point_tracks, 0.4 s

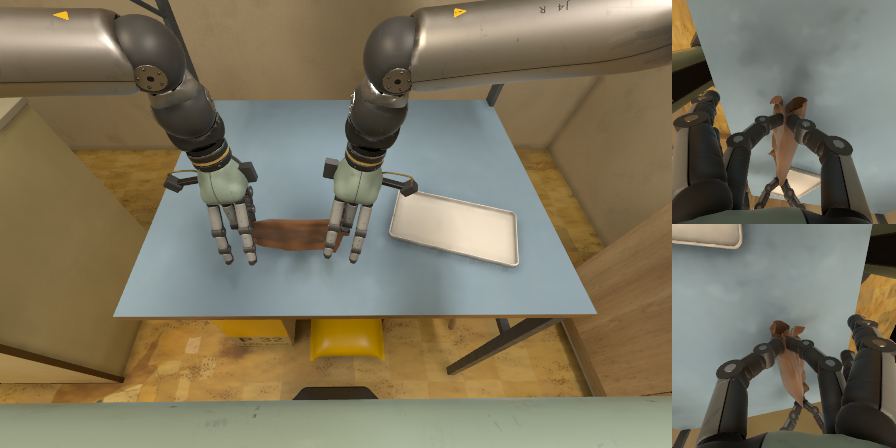R 19 -7 580, -16 63 76, -13 75 -65, 0, tips 0 -10 144, 23 77 145, 0 7 147, -23 78 145. L -166 -4 577, 15 64 75, 1 -76 65, 0, tips 0 11 144, 23 -78 145, 0 -6 147, -23 -86 142. Base. Camera 572, 0 -57 -82
0: (358.7, 171.8, 0.488)
1: (345.7, 215.5, 0.586)
2: (344.6, 223.3, 0.573)
3: (0.000, -0.010, 0.144)
4: (0.023, 0.077, 0.145)
5: (0.000, 0.007, 0.147)
6: (-0.023, 0.078, 0.145)
10: (220.4, 172.5, 0.487)
11: (248.8, 216.8, 0.584)
12: (246.8, 224.8, 0.571)
13: (0.000, 0.011, 0.144)
14: (0.023, -0.078, 0.145)
15: (0.000, -0.006, 0.147)
16: (-0.023, -0.086, 0.142)
base: (0.000, 0.000, 0.000)

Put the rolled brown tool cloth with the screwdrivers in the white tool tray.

0: (359.0, 167.1, 0.484)
1: (346.0, 211.9, 0.582)
2: (344.9, 219.7, 0.569)
3: (0.000, 0.016, 0.129)
4: (0.023, 0.078, 0.145)
5: (0.000, -0.031, 0.119)
10: (219.5, 166.9, 0.484)
11: (248.0, 212.5, 0.581)
12: (246.0, 220.4, 0.568)
13: (0.000, -0.015, 0.130)
15: (0.000, 0.032, 0.118)
